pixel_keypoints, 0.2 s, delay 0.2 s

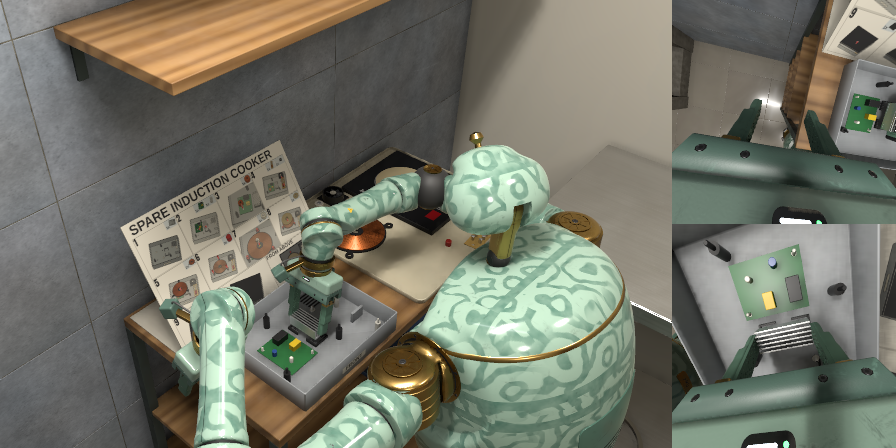R -57 193 1440, -14 88 46, -75 -39 52, 70. L -224 253 1183, -29 58 76, 66 -45 60, 59. Base. Camera 1079, 1 -79 -61

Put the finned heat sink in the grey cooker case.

R478568502485657504457629500 L377676500 B500500500
